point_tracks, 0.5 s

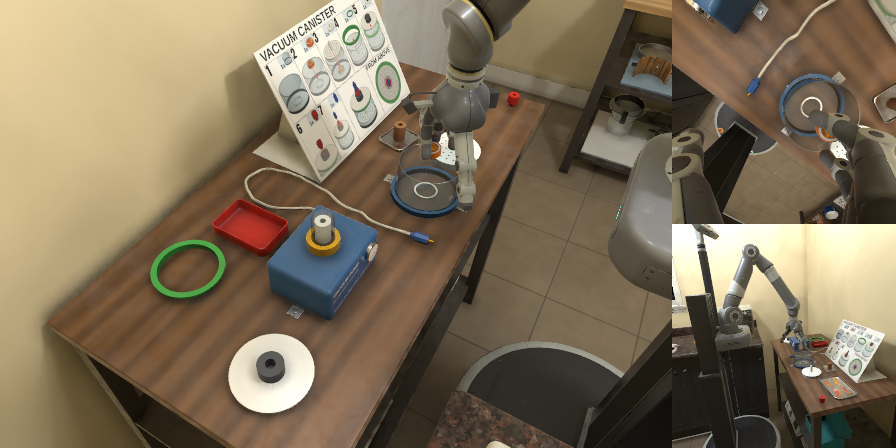R 210 -115 984, 0 69 72, -12 -72 68, 152, tips 0 -113 163, 30 40 177, 0 89 178, -30 64 178. Base. Camera 776, 0 -68 -73
0: (457.5, 107.6, 0.897)
1: (459.8, 192.8, 0.925)
2: (435.2, 134.2, 1.043)
3: (0.000, -0.113, 0.163)
4: (0.030, 0.040, 0.177)
5: (0.000, 0.089, 0.178)
6: (-0.030, 0.064, 0.178)
base: (0.000, 0.000, 0.000)

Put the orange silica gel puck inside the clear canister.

0: (456.5, 120.6, 0.915)
1: (458.7, 203.7, 0.944)
2: (434.7, 144.6, 1.061)
3: (0.000, -0.114, 0.162)
4: (0.030, 0.052, 0.178)
5: (0.000, 0.078, 0.181)
